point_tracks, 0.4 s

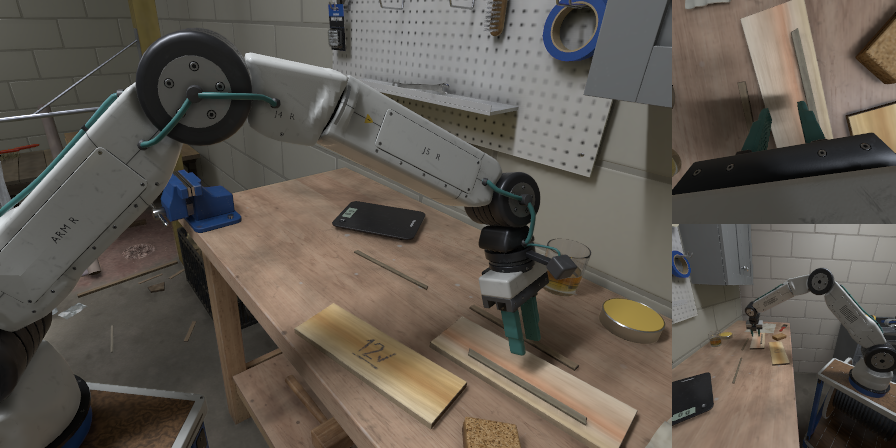R 292 178 644, 24 96 17, -76 29 -58, 37. Camera 509, 0 -89 -45
0: (511.1, 265.1, 0.623)
1: (532.8, 329.8, 0.661)
2: (514.4, 346.7, 0.627)

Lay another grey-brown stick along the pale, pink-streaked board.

0: (510.8, 250.6, 0.689)
1: (532.5, 311.3, 0.722)
2: (513.7, 325.0, 0.691)
